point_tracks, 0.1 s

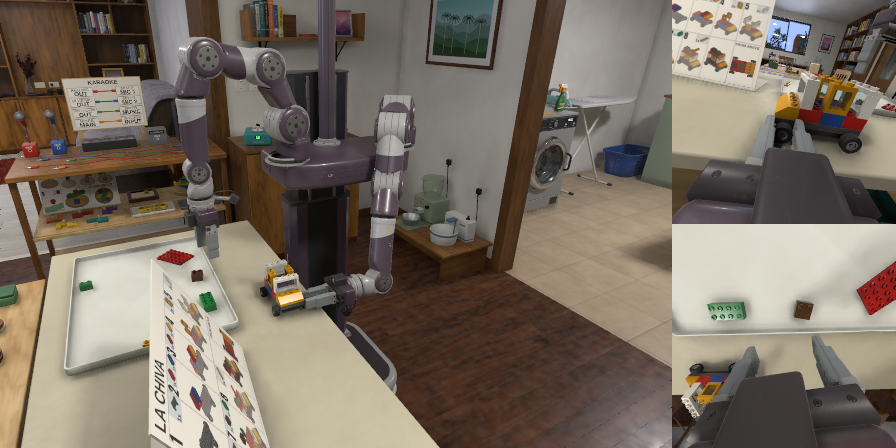R -357 66 1186, 0 91 40, -59 -33 74, 77. L -77 199 1122, -89 17 -42, -46 -36 81, 27. Base. Camera 662, 1 -91 -41
0: (201.1, 206.8, 1.137)
1: (213.3, 253.5, 1.150)
2: (200.4, 240.7, 1.221)
10: (345.6, 287.9, 1.173)
11: (302.1, 294.4, 1.141)
12: (309.2, 303.3, 1.103)
base: (0.000, 0.000, 0.000)

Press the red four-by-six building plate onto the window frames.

0: (191.2, 205.3, 1.178)
1: (196.0, 251.8, 1.185)
2: (197.2, 236.9, 1.270)
10: (345.4, 288.0, 1.173)
11: (303.8, 297.0, 1.130)
12: (306.9, 300.8, 1.114)
